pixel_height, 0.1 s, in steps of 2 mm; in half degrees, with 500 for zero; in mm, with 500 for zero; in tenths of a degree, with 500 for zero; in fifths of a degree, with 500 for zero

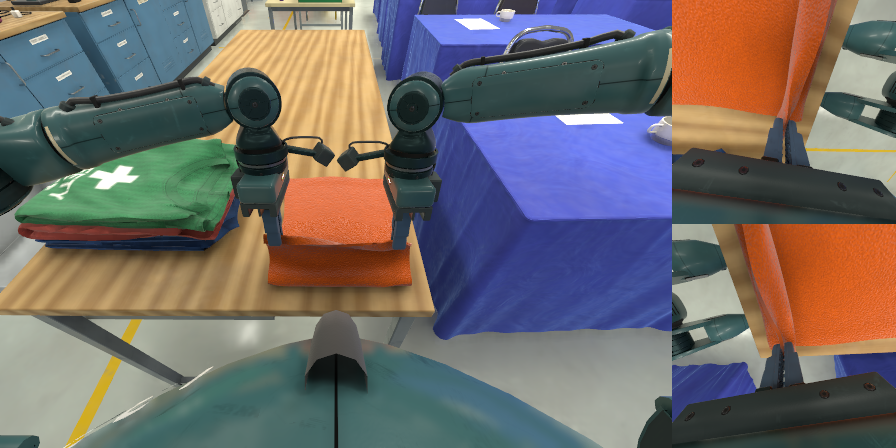R 103 347 277, 2 97 -24, -1 24 97, 4. L -100 344 283, 0 97 -22, -1 -22 -97, 6. Base. Head 0 48. Camera 1223, 0 74 67, 100 0 0

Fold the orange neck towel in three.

R396236434495500500497 L277232435495500500501
